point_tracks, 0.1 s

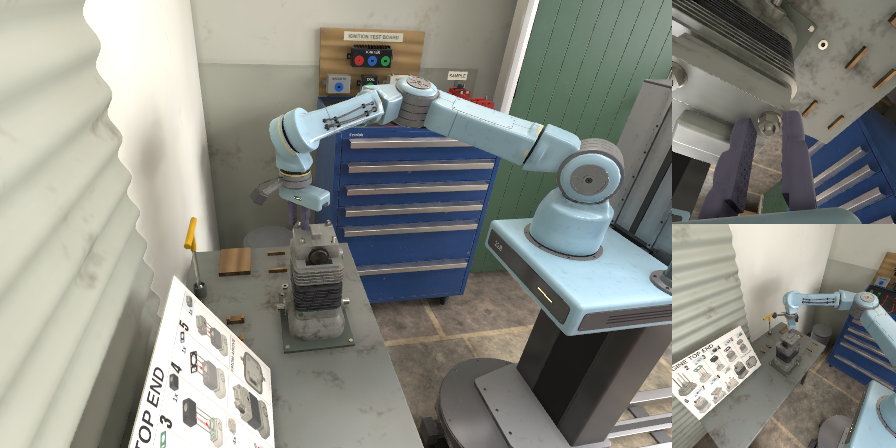R -90 -10 871, -5 86 51, -83 -32 46, 21. Camera 691, 5 -86 -51
0: (294.0, 167.8, 0.810)
1: (301.5, 221.7, 0.861)
2: (286.9, 215.7, 0.880)

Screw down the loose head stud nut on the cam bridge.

0: (293.1, 168.7, 0.806)
1: (302.5, 220.6, 0.865)
2: (284.2, 218.7, 0.868)
